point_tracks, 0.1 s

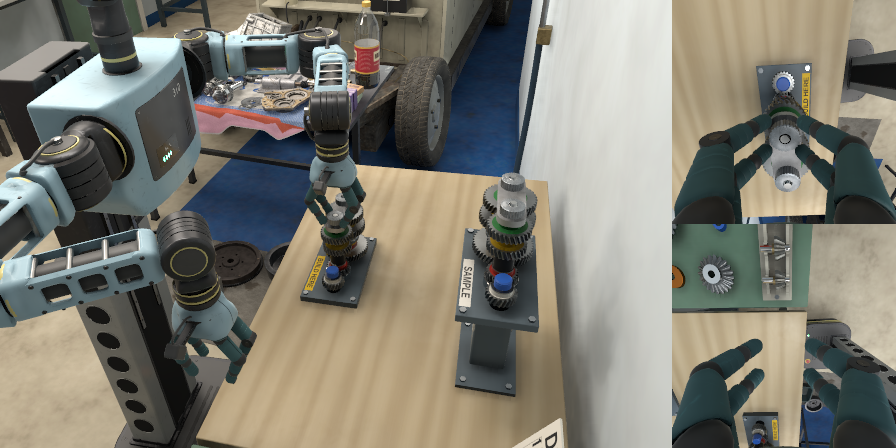R -175 202 850, 5 80 60, -97 -11 22, 43, tips 19 -30 131, 19 29 131, -19 30 131, -19 -30 131. L 0 -18 1126, 4 80 60, -95 -15 26, 25, tips 18 21 131, 19 -21 131, -19 -21 131, -19 21 131. Base. Camera 828, -5 -80 -60
0: (200.1, 302.5, 0.777)
1: (235.4, 364.4, 0.843)
2: (195.7, 357.5, 0.856)
3: (0.019, -0.030, 0.131)
4: (0.019, 0.029, 0.131)
5: (-0.019, 0.030, 0.131)
6: (-0.019, -0.030, 0.131)
10: (332.0, 160.2, 1.055)
11: (323.9, 211.9, 1.132)
12: (346.1, 215.2, 1.120)
13: (0.018, 0.021, 0.131)
14: (0.019, -0.021, 0.131)
15: (-0.019, -0.021, 0.131)
16: (-0.019, 0.021, 0.131)
base: (0.000, 0.000, 0.000)

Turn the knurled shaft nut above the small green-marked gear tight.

0: (199.9, 302.6, 0.777)
1: (235.4, 364.5, 0.842)
2: (195.6, 357.6, 0.856)
4: (0.019, 0.030, 0.131)
6: (-0.019, -0.031, 0.131)
10: (332.3, 159.9, 1.054)
11: (324.3, 216.0, 1.120)
12: (345.9, 210.7, 1.131)
13: (0.018, 0.020, 0.131)
14: (0.019, -0.020, 0.132)
16: (-0.019, 0.020, 0.131)
